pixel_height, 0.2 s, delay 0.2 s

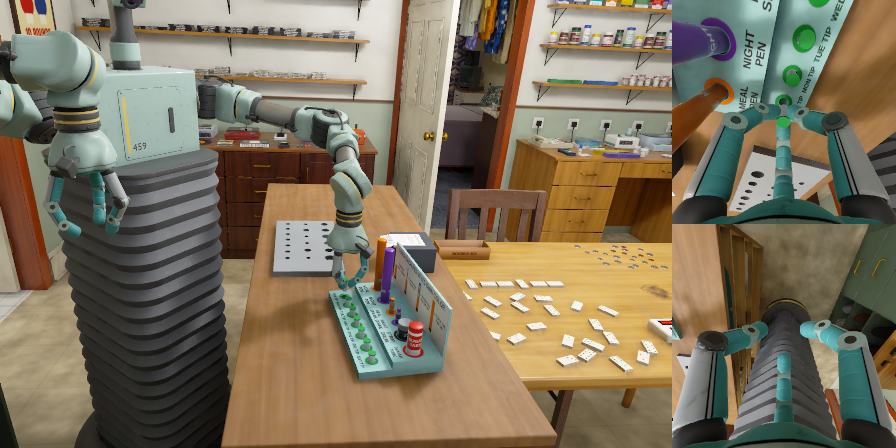R -372 290 679, 1 100 0, -96 1 27, 43, tips 0 -29 147, 26 15 147, -25 15 146. L 46 533 958, 0 100 0, -53 0 -85, 9, tips 0 12 146, 11 -6 146, -10 -7 146. Base. Camera 592, 2 37 93, 100 -4 0

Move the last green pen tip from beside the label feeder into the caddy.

R094222302500500500501t500500500i500500500m500500500 L344285048500500499491t500495497i492505496m508504496 B500500500
